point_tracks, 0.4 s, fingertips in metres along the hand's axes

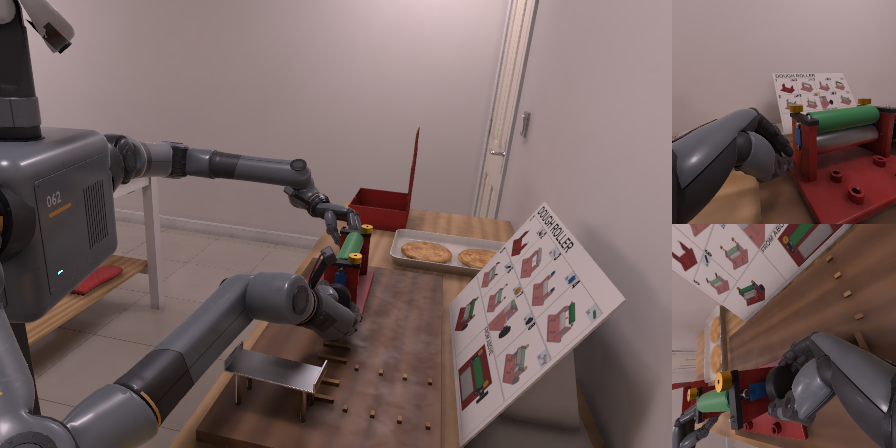R 2 140 884, 2 -19 98, 64 76 13, 49, tips 14 13 123, 26 78 125, 6 79 124, -14 43 57. L 24 51 1137, 14 89 -42, -92 28 28, 0, tips 17 -41 123, 24 -56 124, 6 -52 124, -13 -41 62. Camera 509, 7 -94 -33
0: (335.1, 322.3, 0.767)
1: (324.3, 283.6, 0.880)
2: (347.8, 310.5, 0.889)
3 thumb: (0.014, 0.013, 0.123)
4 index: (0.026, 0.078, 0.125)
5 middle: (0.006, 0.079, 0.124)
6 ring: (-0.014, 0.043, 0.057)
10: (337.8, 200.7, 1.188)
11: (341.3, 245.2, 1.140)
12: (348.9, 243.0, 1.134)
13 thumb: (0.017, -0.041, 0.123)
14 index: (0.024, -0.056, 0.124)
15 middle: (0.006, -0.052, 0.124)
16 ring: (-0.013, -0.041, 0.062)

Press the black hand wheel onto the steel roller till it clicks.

0: (332.3, 326.6, 0.737)
1: (319.7, 284.2, 0.850)
2: (346.9, 315.0, 0.860)
3 thumb: (0.014, 0.008, 0.123)
4 index: (0.027, 0.084, 0.125)
5 middle: (0.006, 0.084, 0.125)
6 ring: (-0.014, 0.043, 0.058)
10: (342.6, 167.0, 1.127)
11: (338.5, 215.0, 1.091)
12: (355.3, 211.8, 1.081)
13 thumb: (0.016, -0.028, 0.123)
14 index: (0.025, -0.065, 0.124)
15 middle: (0.006, -0.065, 0.124)
16 ring: (-0.013, -0.040, 0.066)
